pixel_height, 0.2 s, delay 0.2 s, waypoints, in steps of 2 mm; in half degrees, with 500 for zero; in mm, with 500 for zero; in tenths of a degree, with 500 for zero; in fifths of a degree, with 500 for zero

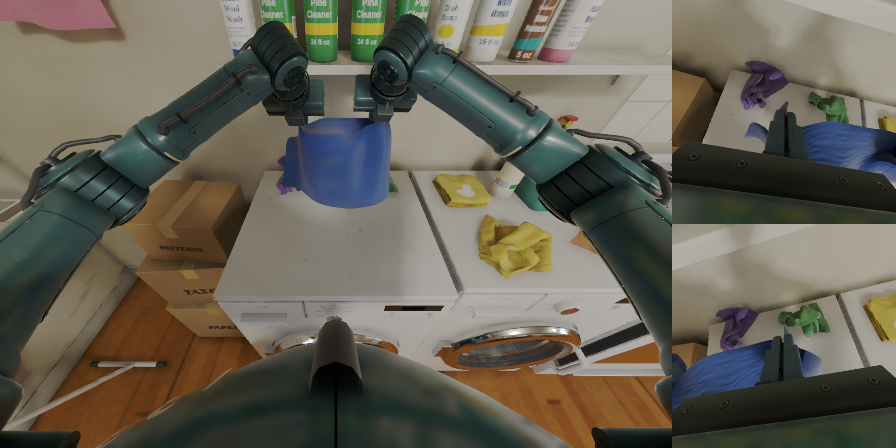R 89 188 542, -1 66 75, 100 2 0, 2. L -78 195 540, 0 66 75, 100 1 0, 2. Base. Head 0 45. Camera 1356, 0 71 71, 100 0 0

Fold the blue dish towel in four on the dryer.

R374108590503500500498 L301112586501500500498 B500500500
